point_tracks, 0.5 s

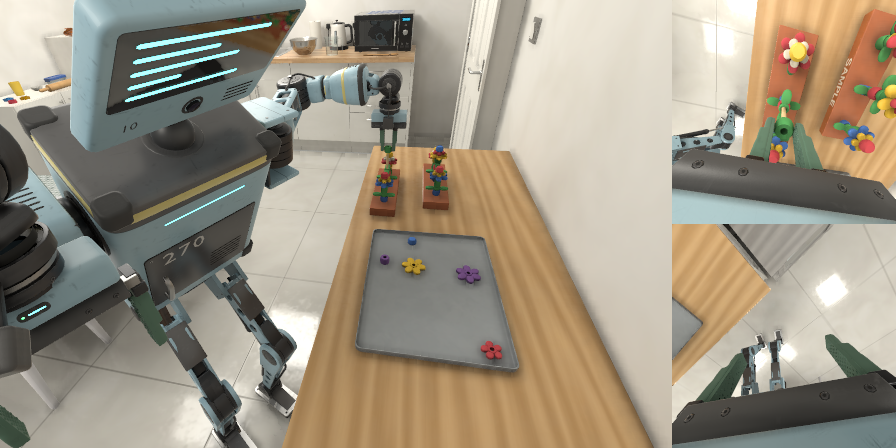R -225 140 311, 5 81 58, -64 47 -61, 110. L 178 -262 1145, 5 81 58, 98 8 -21, 26. Base. Camera 1429, -5 -81 -58
0: (13.0, 282.2, 0.241)
1: (158.9, 327.7, 0.350)
2: (4.6, 434.0, 0.271)
10: (388.5, 110.6, 1.075)
11: (394.0, 146.3, 1.140)
12: (380.3, 145.8, 1.149)
base: (0.000, 0.000, 0.000)

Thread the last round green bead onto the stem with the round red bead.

0: (13.0, 282.0, 0.241)
1: (158.8, 327.6, 0.350)
2: (4.5, 433.8, 0.271)
10: (387.5, 128.7, 1.110)
11: (392.7, 162.3, 1.174)
12: (379.8, 161.7, 1.184)
